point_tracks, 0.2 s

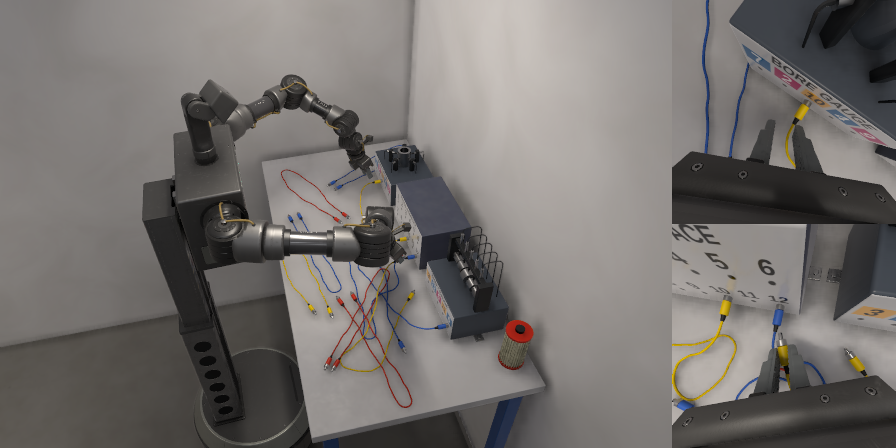R 217 119 1842, 41 47 79, 58 53 -62, 13. L 131 -209 2201, 36 54 76, 55 54 -64, 26. Base. Camera 1413, -4 -74 -67
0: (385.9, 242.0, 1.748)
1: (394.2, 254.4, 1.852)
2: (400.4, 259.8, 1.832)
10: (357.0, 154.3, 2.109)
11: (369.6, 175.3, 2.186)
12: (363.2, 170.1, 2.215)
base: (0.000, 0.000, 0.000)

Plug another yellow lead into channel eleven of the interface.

0: (383.3, 234.3, 1.781)
1: (394.9, 249.4, 1.875)
2: (397.8, 253.0, 1.862)
10: (357.0, 153.8, 2.111)
11: (368.4, 174.6, 2.193)
12: (360.7, 170.1, 2.218)
